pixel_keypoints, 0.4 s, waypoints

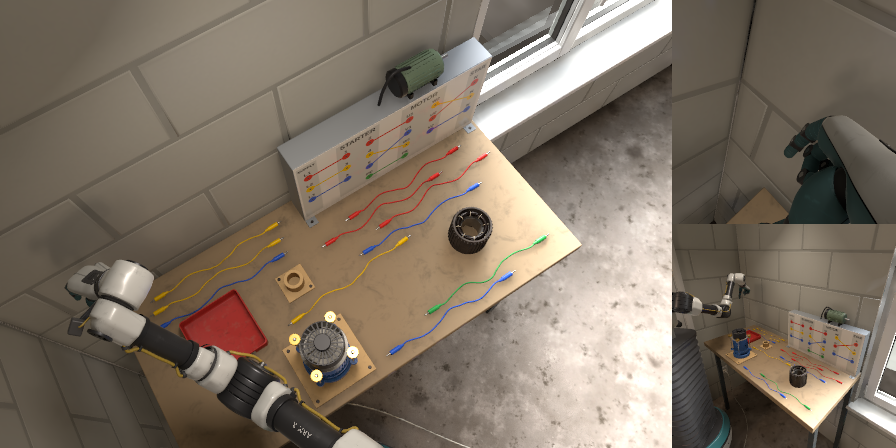R -493 169 1121, -19 57 80, -83 -53 17, 49, tips 15 2 124, 15 89 124, 6 44 75, -10 40 67, -21 39 60. Base. Camera 1418, -5 -39 -92

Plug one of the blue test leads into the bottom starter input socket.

R278597594292640591282617592t501518482i502482484m500499501r500500500l500500500 B500500500
